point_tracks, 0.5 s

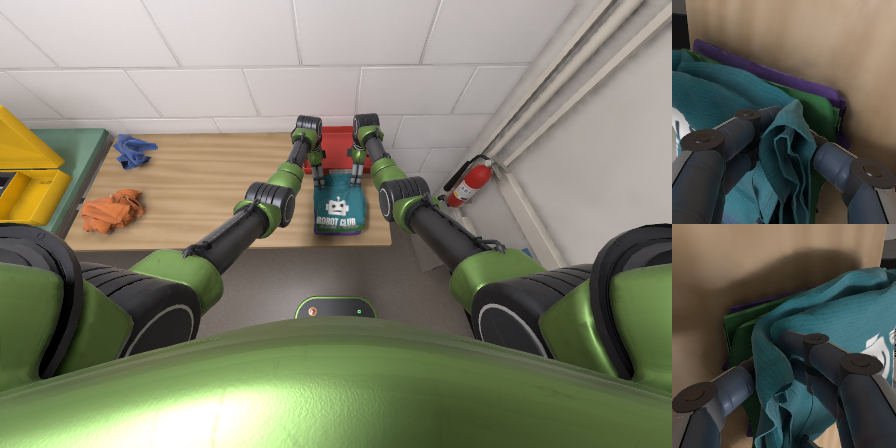R 77 -172 923, -10 87 49, 1 49 -87, 0, tips 0 -10 146, 12 5 148, -12 7 149. L -66 -164 922, 13 86 49, -9 -48 87, 1, tips 0 9 146, 12 -8 148, -12 -10 148. Base. Head 0 66. Camera 839, 0 -40 -92
0: (358.0, 151.5, 0.864)
1: (353.4, 180.5, 0.932)
2: (353.8, 182.1, 0.914)
3: (0.000, -0.010, 0.146)
4: (0.012, 0.005, 0.148)
5: (-0.012, 0.007, 0.149)
10: (313.8, 153.7, 0.863)
11: (318.9, 182.3, 0.931)
12: (319.1, 184.0, 0.913)
13: (0.000, 0.009, 0.146)
14: (0.012, -0.008, 0.148)
15: (-0.012, -0.010, 0.148)
base: (0.000, 0.000, 0.000)
head: (0.001, 1.153)

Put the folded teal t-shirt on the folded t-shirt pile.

0: (358.0, 151.8, 0.865)
1: (353.1, 179.5, 0.946)
2: (354.1, 183.5, 0.904)
3: (0.000, -0.024, 0.145)
4: (0.012, 0.024, 0.146)
5: (-0.012, 0.023, 0.146)
10: (313.9, 153.8, 0.864)
11: (318.9, 181.4, 0.944)
12: (319.3, 185.3, 0.902)
13: (0.000, 0.024, 0.145)
14: (0.012, -0.023, 0.146)
15: (-0.012, -0.023, 0.147)
